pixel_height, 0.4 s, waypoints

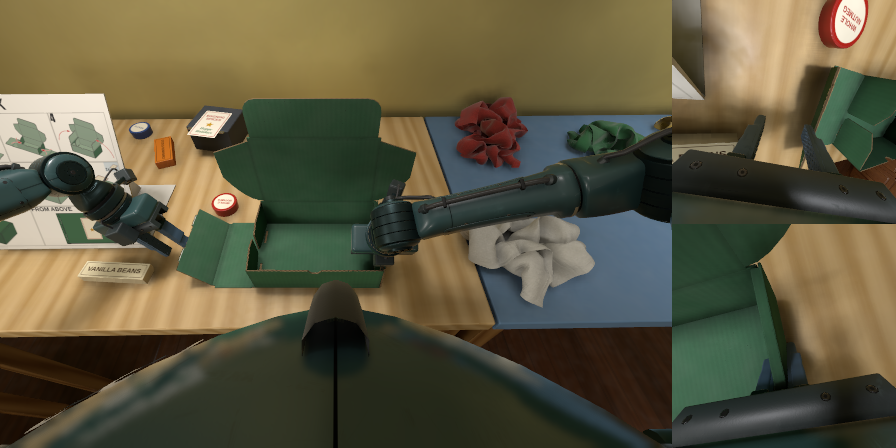R 83 509 337, 0 90 43, 100 0 -1, 9. L -321 489 326, 42 91 0, 91 -42 -1, 50. Base. Head 0 52. Camera 529, 0 79 62, 100 0 0

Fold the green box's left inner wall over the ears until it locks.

R375248014501500500498 L193246038499501497501 B500500500 E500499
